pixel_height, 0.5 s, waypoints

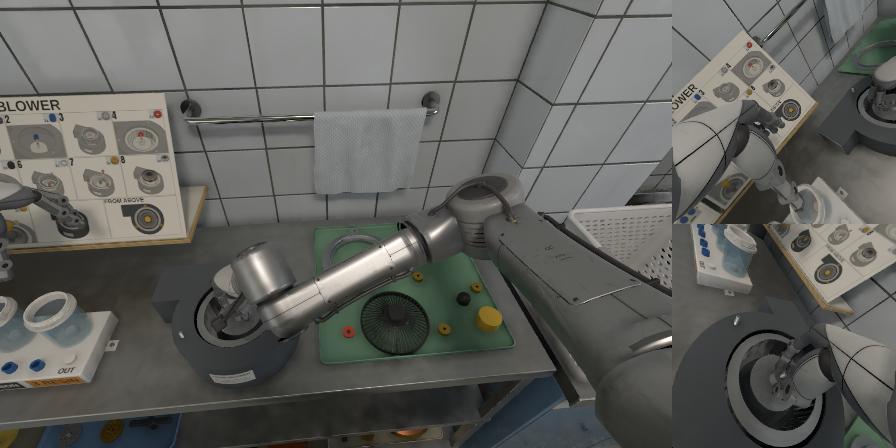R -199 580 352, 0 100 -1, -75 0 66, 19, tips 16 33 134, 26 70 135, 6 68 135, -11 47 60. L -478 384 353, 0 100 1, -26 0 -97, 104, tips 9 10 133, 25 -112 135, 6 -113 135, -11 -113 131. Base. Camera 662, 0 69 73, 100 0 0

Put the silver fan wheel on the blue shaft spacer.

R238310079500500500485t499518494i498490497m500491497r500500500 L043245278 B501499500
